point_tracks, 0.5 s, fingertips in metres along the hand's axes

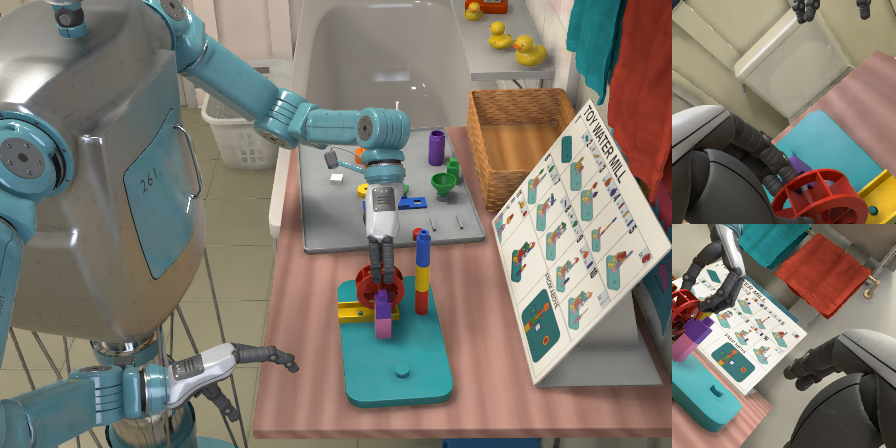R -107 229 1103, 67 47 58, 69 -69 -24, 96, tips 15 -12 123, 21 106 124, 4 106 125. L 70 70 1274, 4 83 55, -4 -55 83, 30, tips 15 -25 124, 21 -70 126, 4 -70 125. Base. Camera 930, -4 -81 -59
0: (192.4, 355.0, 1.033)
1: (231.5, 413.1, 1.116)
2: (286.6, 360.2, 1.089)
3 thumb: (0.015, -0.012, 0.123)
4 index: (0.021, 0.106, 0.124)
5 middle: (0.004, 0.106, 0.125)
10: (377.7, 203.5, 1.208)
11: (377.1, 257.3, 1.295)
12: (379.6, 275.6, 1.254)
13 thumb: (0.015, -0.025, 0.124)
14 index: (0.021, -0.070, 0.126)
15 middle: (0.004, -0.070, 0.125)
base: (0.000, 0.000, 0.000)

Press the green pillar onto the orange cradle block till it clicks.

10: (378.3, 168.8, 1.227)
11: (375.4, 223.2, 1.316)
12: (383.0, 241.8, 1.271)
13 thumb: (0.015, -0.022, 0.124)
14 index: (0.021, -0.072, 0.126)
15 middle: (0.004, -0.072, 0.125)
